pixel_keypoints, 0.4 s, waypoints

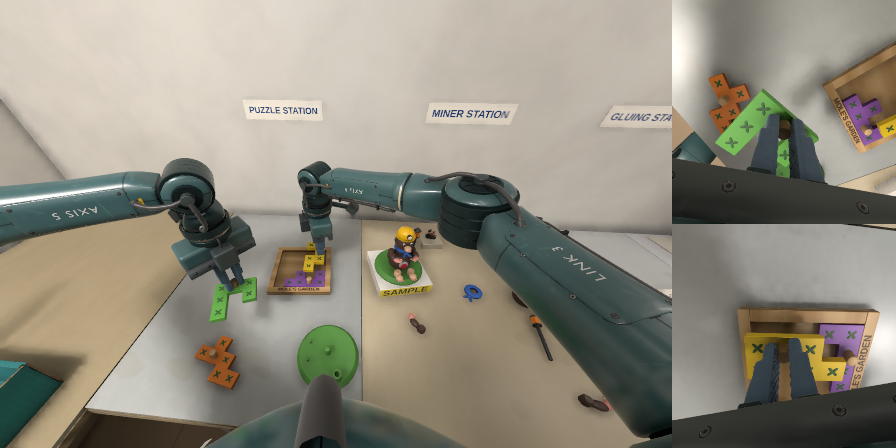R -44 66 610, 0 78 62, 24 60 -76, 11. L -200 111 436, 1 78 62, 71 -44 55, 12. Base. Camera 489, 0 -79 -62

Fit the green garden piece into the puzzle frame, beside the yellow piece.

R482489517483537508485544522 L376514499402579492392587507 B500500500
